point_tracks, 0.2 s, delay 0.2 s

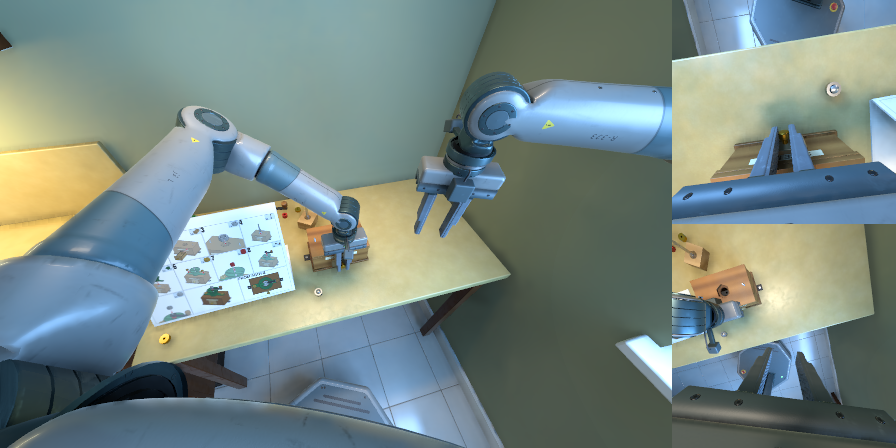R 212 10 501, 0 66 75, 98 13 -11, 44. L 23 145 768, 0 66 75, -97 18 -16, 19. Base. Camera 705, 0 -66 -75
0: (450.8, 185.8, 0.411)
1: (415.2, 225.8, 0.505)
2: (444.7, 229.6, 0.498)
10: (342.8, 244.4, 0.679)
11: (336.3, 266.3, 0.765)
12: (347.1, 264.0, 0.771)
base: (0.000, 0.000, 0.000)

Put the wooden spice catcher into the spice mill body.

0: (450.7, 185.8, 0.411)
1: (415.1, 225.8, 0.505)
2: (444.6, 229.6, 0.498)
10: (343.0, 244.6, 0.678)
11: (330.8, 267.5, 0.762)
12: (352.9, 262.8, 0.775)
